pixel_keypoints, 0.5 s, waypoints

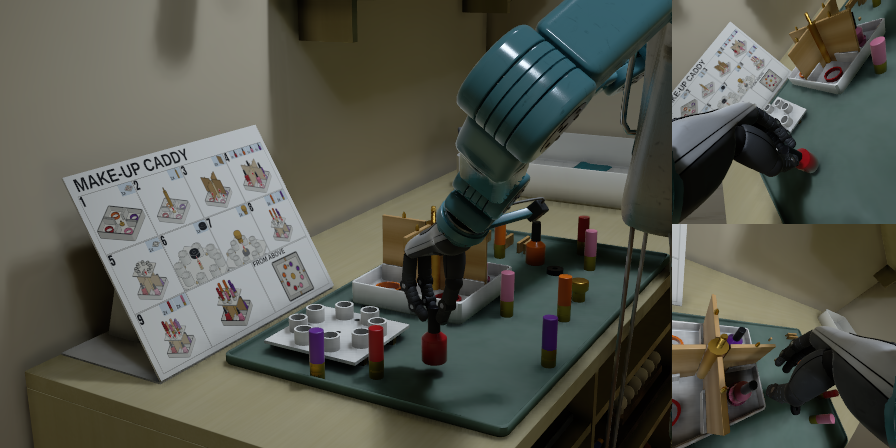R 239 -23 1544, 1 96 28, -16 -28 95, 30, tips 15 24 125, 24 69 126, 6 69 126. L 128 113 1254, 2 96 29, 64 21 -74, 9, tips 16 -33 125, 24 -58 125, 6 -57 125. Base. Camera 562, -2 -96 -28

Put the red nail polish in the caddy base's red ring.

R683362547695469554667464539t500500500i500500500m500500500 L606420591612542597598543580t500493498i499502499m500503499 B499500500
